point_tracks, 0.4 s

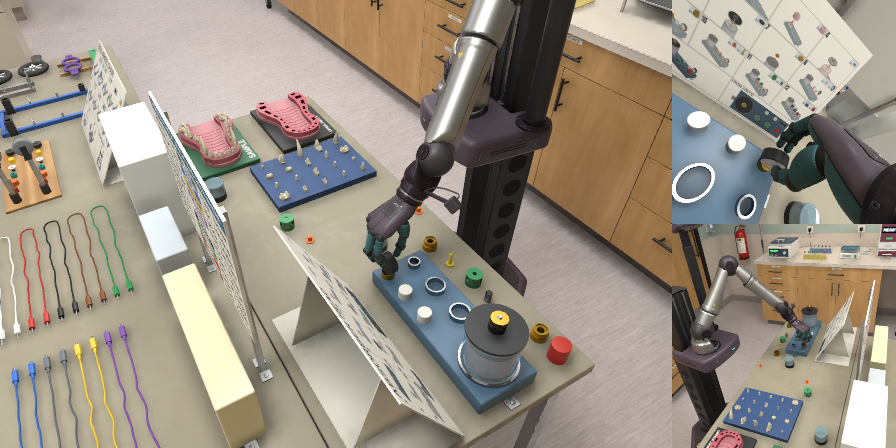R 114 69 1127, 4 74 68, -88 35 -33, 27, tips 15 25 124, 23 68 125, 6 68 125, -10 41 64, -21 39 57. Base. Camera 923, -5 -74 -67
0: (389.0, 213.3, 1.046)
1: (396.7, 250.6, 1.135)
2: (378.2, 258.7, 1.119)
3: (0.015, 0.025, 0.124)
4: (0.023, 0.068, 0.125)
5: (0.006, 0.068, 0.125)
6: (-0.010, 0.041, 0.064)
7: (-0.021, 0.039, 0.057)
base: (0.000, 0.000, 0.000)

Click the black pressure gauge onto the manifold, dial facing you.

0: (391.6, 202.9, 1.032)
1: (399.3, 241.6, 1.121)
2: (380.7, 249.8, 1.105)
3: (0.015, 0.025, 0.125)
4: (0.024, 0.068, 0.125)
5: (0.006, 0.067, 0.125)
6: (-0.010, 0.041, 0.066)
7: (-0.021, 0.039, 0.060)
